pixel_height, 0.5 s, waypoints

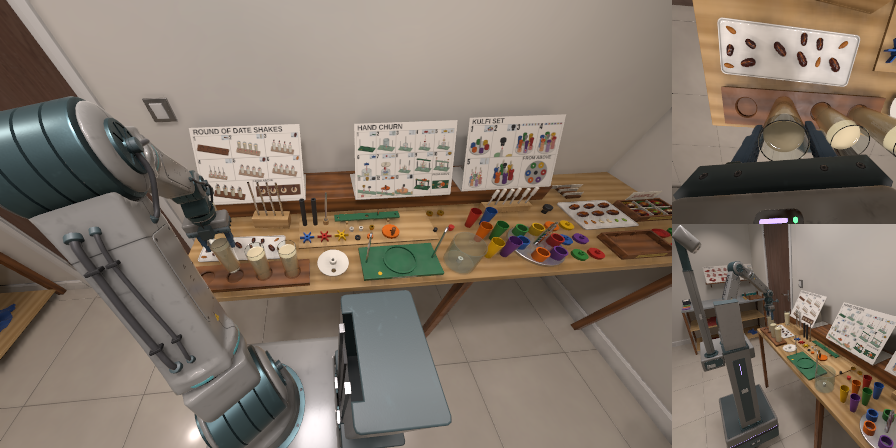R -357 567 447, 1 100 0, 97 -1 24, 59. Base. Head -95 47. Camera 737, 0 73 69, 100 0 0

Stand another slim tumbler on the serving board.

R219248171499500500494 B500500500 E501500
